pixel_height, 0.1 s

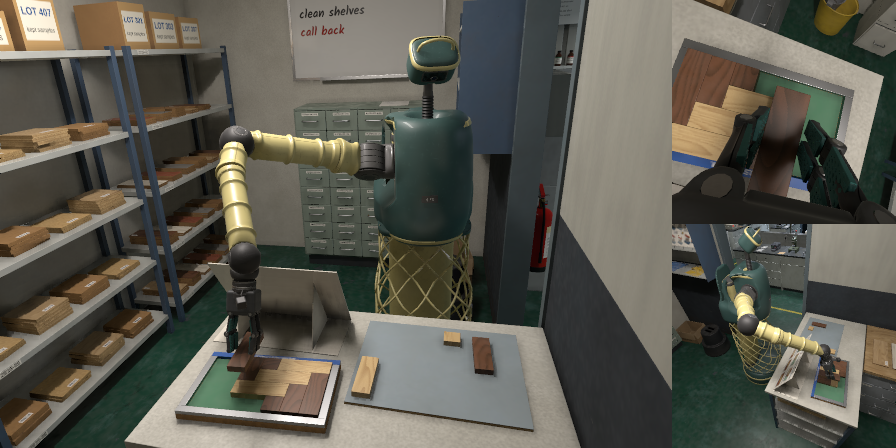R -285 718 994, -6 93 -36, -98 0 18, 48. Base. Camera 860, -2 36 93, 100 5 0

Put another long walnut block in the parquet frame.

R226351120500500501491 B500500500
